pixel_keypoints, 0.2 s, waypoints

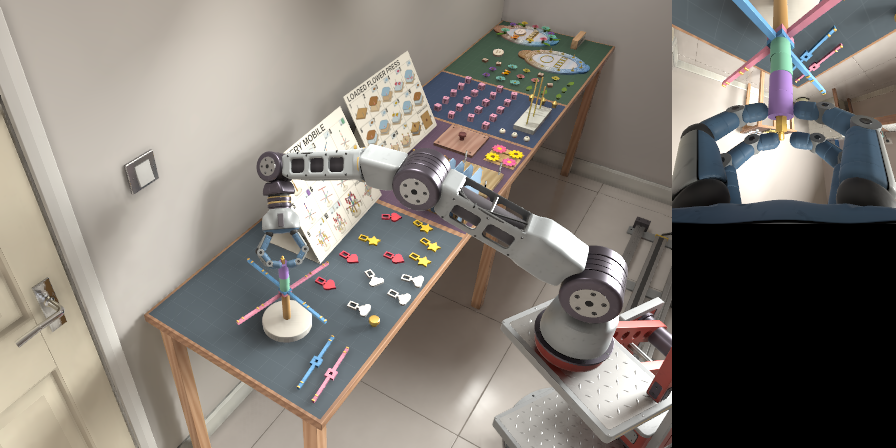R -127 111 1484, 8 100 -4, 99 -7 9, 24, tips 18 -23 131, 18 17 131, -18 14 129, -18 -13 129. Base. Camera 2047, 0 -76 -64

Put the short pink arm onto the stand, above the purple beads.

R444493500436567500460565500t500495500i500509500m500511501r500489501 B500500500
